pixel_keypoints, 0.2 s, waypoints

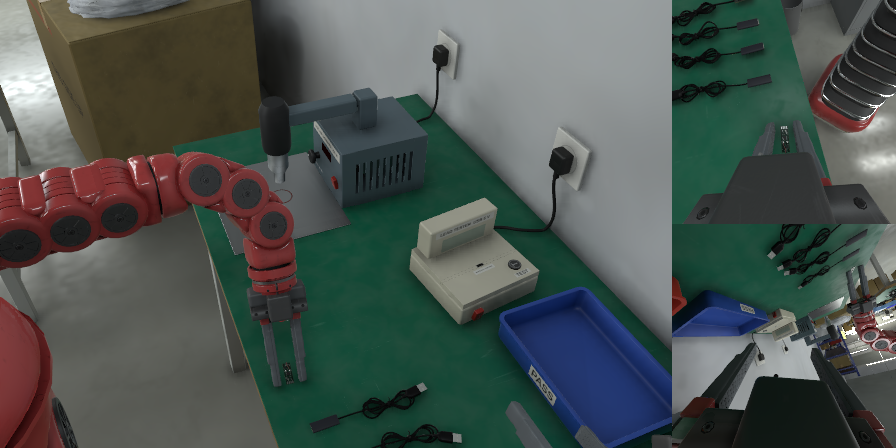R 234 219 680, -12 -28 95, -91 -36 -22, 80. L -70 223 933, 13 97 20, -97 17 -17, 26. Camera 796, -1 -75 -66

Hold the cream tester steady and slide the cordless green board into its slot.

R773888500751819500675780500 L440608501446724503459720498
